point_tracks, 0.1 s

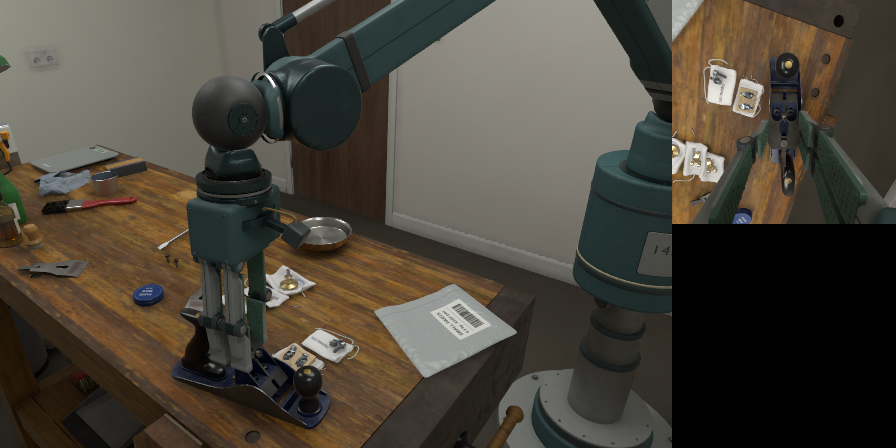R -125 156 684, -2 93 37, -43 33 -84, 49. Camera 526, -2 -90 -45
0: (238.2, 257.9, 0.639)
1: (257.3, 324.5, 0.713)
2: (227.7, 351.0, 0.655)

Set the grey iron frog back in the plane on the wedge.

0: (238.6, 262.0, 0.642)
1: (255.8, 329.7, 0.712)
2: (230.5, 352.6, 0.662)
